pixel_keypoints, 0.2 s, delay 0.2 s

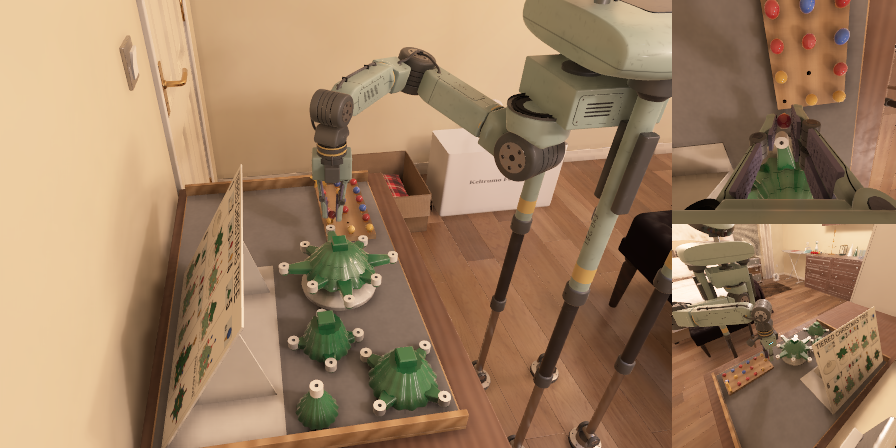R -9 -32 1158, 0 81 59, 100 -1 2, 18. Base. Camera 756, 0 -81 -59

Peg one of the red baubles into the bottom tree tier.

R494402460487474463501473463 B500500500
